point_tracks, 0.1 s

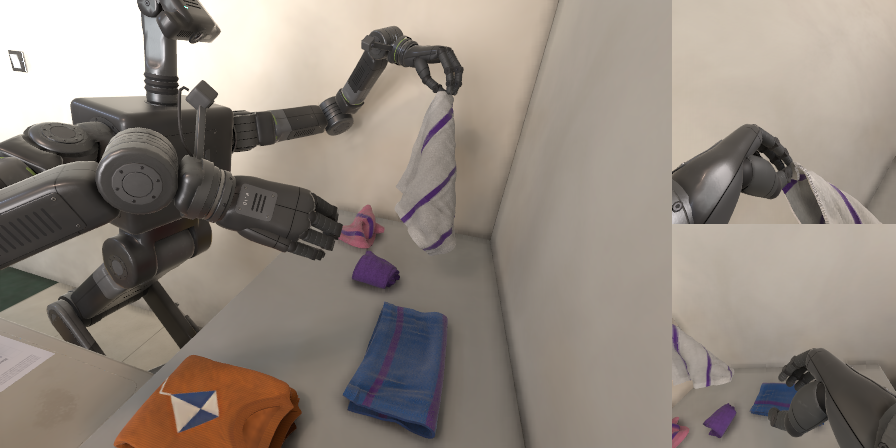R -36 -4 509, 30 25 92, 93 15 -34, 40, tips 15 19 124, 21 74 126, 4 74 126, -13 74 122, -28 76 109. L 243 -294 810, 34 94 -6, -60 27 75, 1, tips 15 -43 122, 21 -59 125, 4 -59 126, -13 -53 122, -27 -54 109. Base. Camera 1304, 9 -91 -40
0: (269.4, 192.0, 0.399)
1: (290.2, 217.4, 0.520)
2: (329.0, 223.6, 0.499)
3: (0.015, 0.019, 0.124)
4: (0.021, 0.074, 0.126)
5: (0.004, 0.074, 0.126)
6: (-0.013, 0.074, 0.122)
7: (-0.028, 0.076, 0.109)
10: (425.0, 41.6, 0.817)
11: (440.6, 93.1, 0.818)
12: (448.2, 88.1, 0.802)
13: (0.015, -0.043, 0.122)
14: (0.021, -0.059, 0.125)
15: (0.004, -0.059, 0.126)
16: (-0.013, -0.053, 0.122)
17: (-0.027, -0.054, 0.109)
base: (0.000, 0.000, 0.000)

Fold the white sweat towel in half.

0: (269.5, 192.0, 0.399)
1: (290.3, 217.4, 0.520)
2: (329.1, 223.6, 0.499)
3: (0.015, 0.020, 0.124)
5: (0.004, 0.074, 0.125)
6: (-0.013, 0.075, 0.122)
10: (422.3, 36.5, 0.810)
11: (439.4, 87.7, 0.810)
12: (446.9, 82.5, 0.795)
13: (0.017, -0.059, 0.115)
14: (0.020, -0.047, 0.121)
15: (0.004, -0.051, 0.123)
